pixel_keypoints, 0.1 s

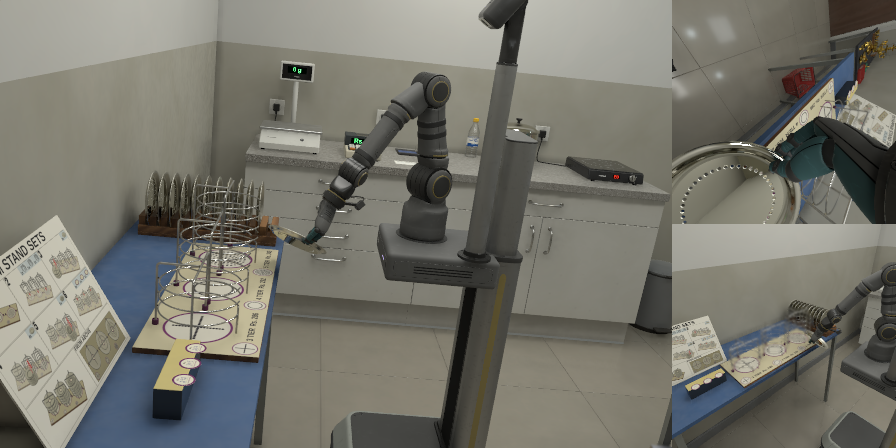R -76 41 1798, -59 56 58, -19 61 -77, 0, tips 13 33 105, 19 44 106, 4 45 105. Base. Camera 1511, 10 -95 -29

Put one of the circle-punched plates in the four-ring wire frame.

R515508489482538482483548484t503519492i497489495m500496498 B500500500
